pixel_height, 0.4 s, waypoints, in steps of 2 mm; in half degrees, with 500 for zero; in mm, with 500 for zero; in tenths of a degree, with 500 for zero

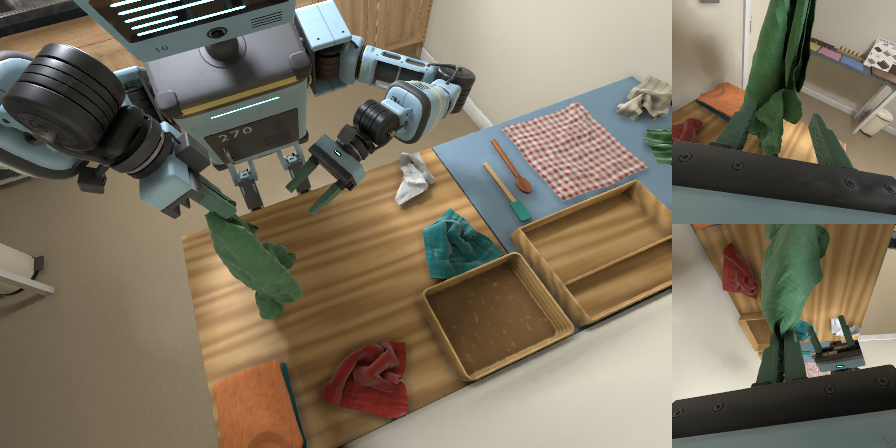R -182 387 240, 37 93 -1, -39 16 91, 4. L -92 529 345, -72 29 -63, -67 -2 74, 62. Base. Camera 1704, -4 88 47, 100 5 0

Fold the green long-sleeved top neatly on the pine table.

R224205659500500500499 L279209581487514514478 B500500500
